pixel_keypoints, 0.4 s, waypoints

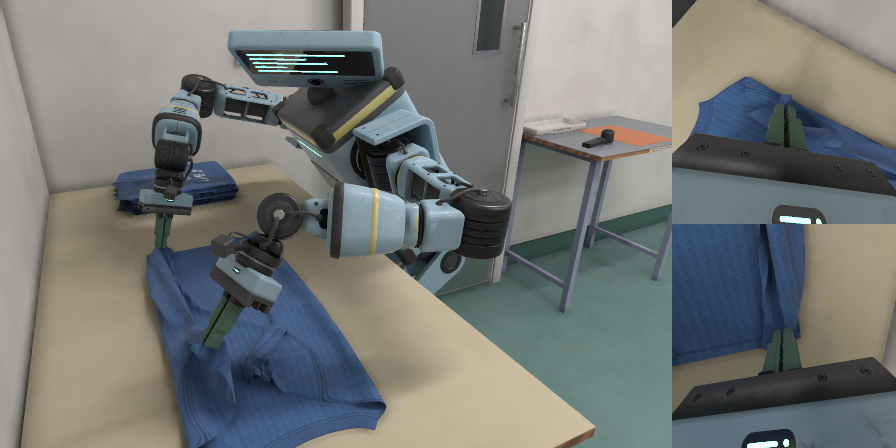R -417 44 1181, -17 97 14, -80 -6 -60, 2. L -185 170 743, -49 87 -7, -64 -31 70, 4. Base. Camera 572, 0 -91 -41

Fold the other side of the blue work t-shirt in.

R342455511336527507331527510 L437573528395667530404680527 B500500500
